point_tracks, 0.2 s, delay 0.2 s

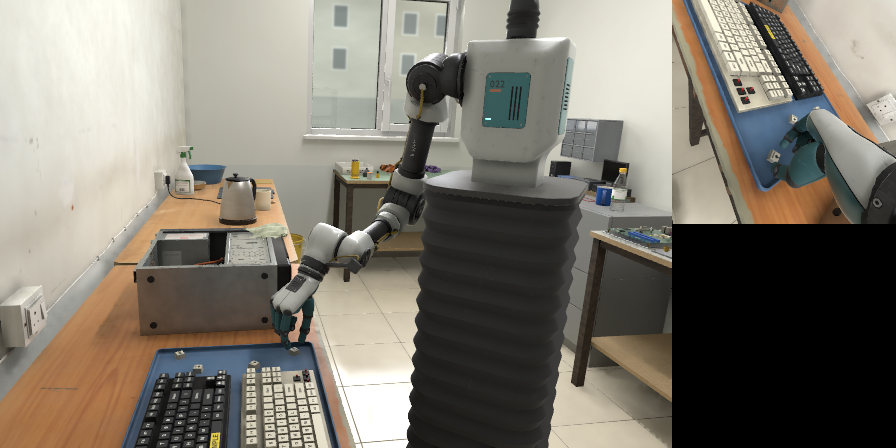R -88 247 1067, -3 97 24, -69 15 -71, 13, tips 15 27 125, 15 66 125, 6 44 75, -10 40 66, -21 39 60. Base. Camera 529, 3 -97 -24
0: (294.4, 286.2, 1.039)
1: (299.4, 337.0, 1.079)
2: (287.9, 341.8, 1.056)
3: (0.015, 0.027, 0.125)
4: (0.015, 0.066, 0.125)
5: (0.006, 0.044, 0.075)
6: (-0.010, 0.040, 0.066)
7: (-0.021, 0.039, 0.060)
base: (0.000, 0.000, 0.000)

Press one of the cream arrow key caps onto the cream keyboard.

0: (293.5, 294.6, 1.043)
1: (298.7, 344.8, 1.083)
2: (287.1, 349.9, 1.059)
4: (0.015, 0.067, 0.125)
